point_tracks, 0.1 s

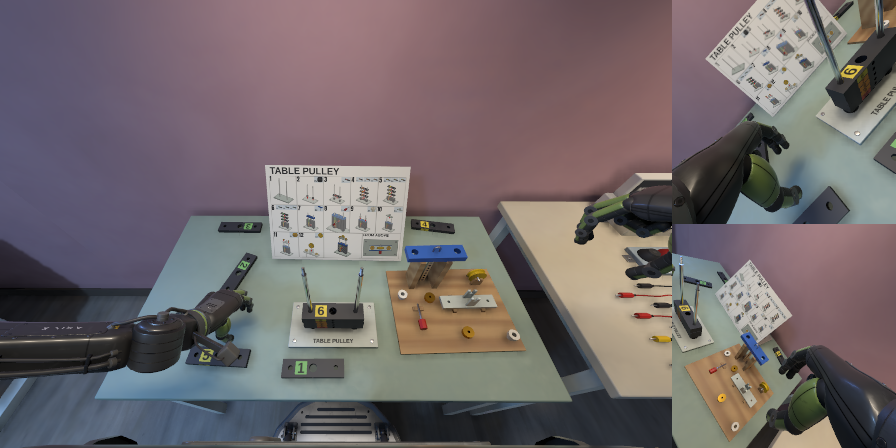R 398 41 364, -1 65 76, -42 -69 59, 53, tips 15 13 124, 23 80 125, 6 81 125, -10 41 66, -22 39 59. L -231 231 591, -2 64 77, -27 74 -62, 56, tips 15 -11 124, 24 -82 126, 6 -82 125, -10 -40 66, -22 -39 60. Base. Head 0 49. Camera 697, 0 -66 -75
0: (702.2, 188.7, 0.273)
1: (637.8, 271.4, 0.342)
2: (584.5, 233.3, 0.385)
3: (0.015, 0.013, 0.124)
4: (0.023, 0.080, 0.125)
5: (0.006, 0.081, 0.125)
6: (-0.010, 0.041, 0.066)
7: (-0.022, 0.039, 0.059)
10: (220.3, 300.4, 0.499)
11: (228.4, 337.3, 0.568)
12: (245.0, 305.8, 0.615)
13: (0.015, -0.011, 0.124)
14: (0.024, -0.082, 0.126)
15: (0.006, -0.082, 0.125)
16: (-0.010, -0.040, 0.066)
17: (-0.022, -0.039, 0.060)
base: (0.000, 0.000, 0.000)
head: (0.001, 0.849)

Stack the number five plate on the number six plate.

0: (702.6, 188.9, 0.272)
1: (638.2, 271.6, 0.342)
2: (584.8, 233.5, 0.385)
6: (-0.010, 0.040, 0.065)
7: (-0.021, 0.039, 0.059)
10: (199.3, 323.8, 0.490)
11: (210.3, 359.0, 0.558)
12: (228.9, 325.3, 0.605)
14: (0.024, -0.083, 0.126)
15: (0.006, -0.083, 0.125)
17: (-0.021, -0.039, 0.059)
